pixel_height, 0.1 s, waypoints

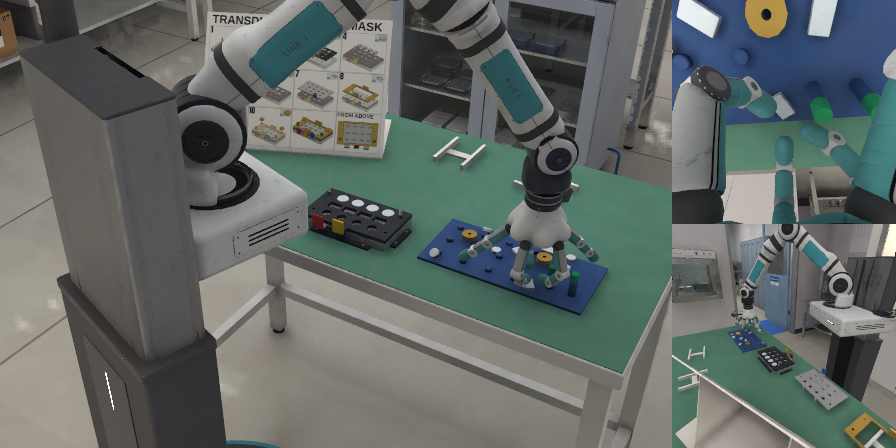R 330 887 1158, 0 100 0, -2 0 -100, 31, tips 0 -24 133, 113 -37 129, 13 19 133, -14 19 133, -113 -37 129. Base. Camera 919, 0 56 83, 100 1 0

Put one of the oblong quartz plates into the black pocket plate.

R529279022501500500499i501500500m500500500r499500500l501501501 B500500500
